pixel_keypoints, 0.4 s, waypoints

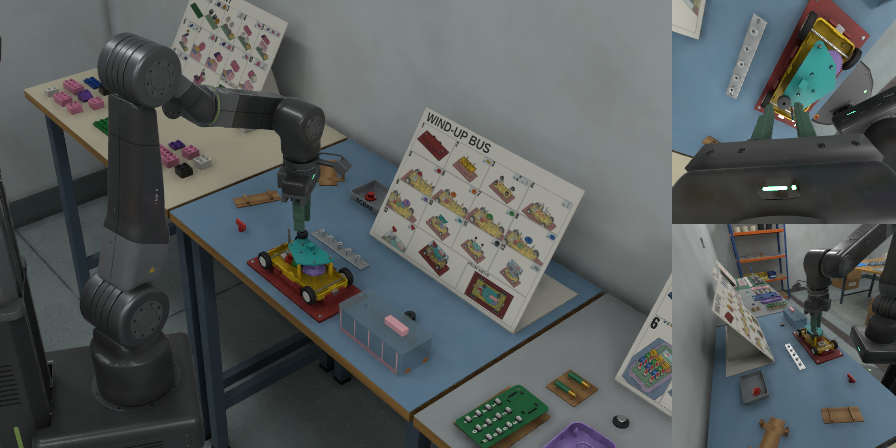R -68 -8 1882, -1 82 57, -27 55 -79, 29. Base. Camera 1980, 0 -82 -57

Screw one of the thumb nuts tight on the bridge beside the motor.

R465425503460491503471509505 B500500500
